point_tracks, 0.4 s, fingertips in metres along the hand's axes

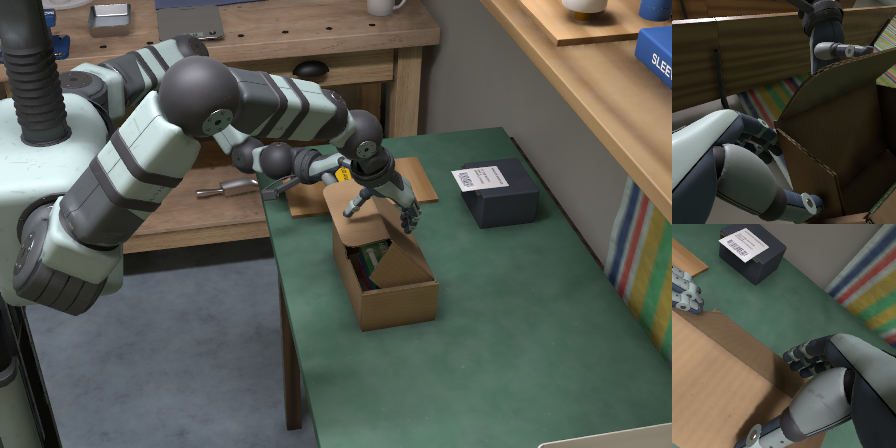R 66 -14 1393, -31 62 72, 94 10 32, 81, tips 12 -9 104, 17 87 104, 3 87 105, -11 88 102. L 49 -51 1523, 69 69 -22, -43 63 65, 54, tips 12 -6 105, 14 -73 105, 4 -73 106, -11 -73 102. Base. Camera 1835, 0 -81 -59
0: (404.3, 163.0, 1.307)
1: (346.6, 210.7, 1.377)
2: (405.7, 217.4, 1.409)
3 thumb: (0.012, -0.009, 0.104)
4 index: (0.017, 0.087, 0.104)
5 middle: (0.003, 0.087, 0.105)
6 ring: (-0.011, 0.088, 0.102)
10: (316.0, 146.7, 1.549)
11: (353.9, 207.3, 1.547)
12: (373.0, 179.4, 1.499)
13 thumb: (0.012, -0.006, 0.105)
14 index: (0.014, -0.073, 0.105)
15 middle: (0.004, -0.073, 0.106)
16 ring: (-0.011, -0.073, 0.102)
base: (0.000, 0.000, 0.000)

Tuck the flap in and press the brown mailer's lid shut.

0: (403.9, 172.5, 1.323)
1: (346.0, 218.9, 1.392)
2: (404.2, 226.5, 1.424)
4 index: (0.018, 0.088, 0.105)
6 ring: (-0.010, 0.088, 0.102)
10: (315.8, 146.6, 1.549)
11: (353.6, 207.3, 1.547)
12: (372.9, 179.1, 1.498)
14 index: (0.017, -0.074, 0.105)
